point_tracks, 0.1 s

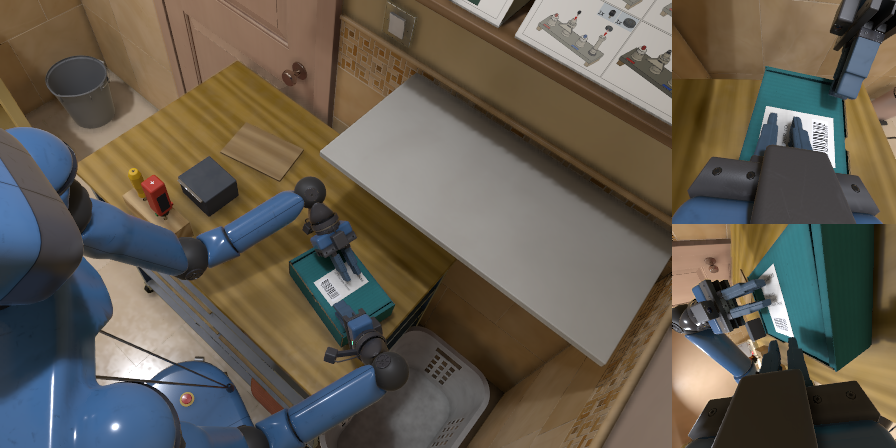R 13 201 1208, -42 -41 81, 17 84 51, 14. L 35 120 1275, 43 87 24, -80 49 -34, 20. Base. Camera 1241, 7 -52 -85
0: (364.5, 339.6, 1.111)
1: (339.2, 303.7, 1.200)
2: (341.7, 314.7, 1.217)
10: (328.2, 229.4, 1.247)
11: (342.9, 276.1, 1.268)
12: (355.9, 267.5, 1.282)
base: (0.000, 0.000, 0.000)

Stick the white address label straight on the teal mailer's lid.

0: (370.1, 350.1, 1.079)
1: (342.1, 306.5, 1.159)
2: (347.2, 329.6, 1.195)
10: (319.6, 231.9, 1.230)
11: (334.6, 279.2, 1.252)
12: (347.9, 270.5, 1.265)
